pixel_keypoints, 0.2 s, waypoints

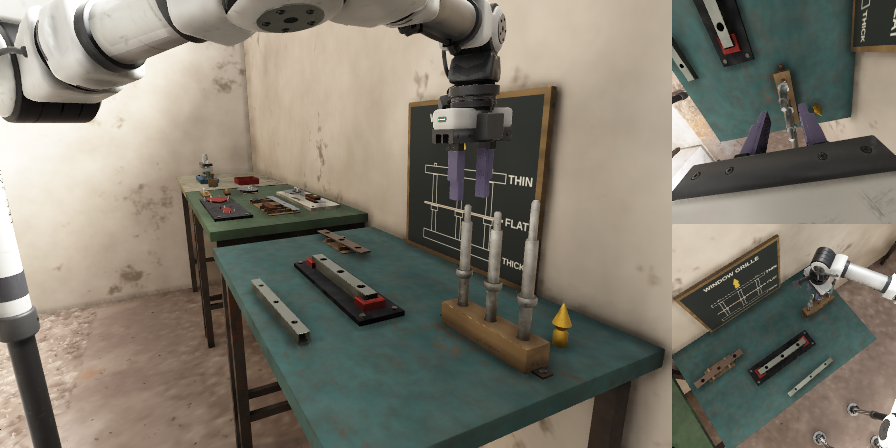R 204 -51 615, 3 97 23, 91 -12 40, 40. Base. Camera 323, -2 -97 -23

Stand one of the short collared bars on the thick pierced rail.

R633344508 B500500500
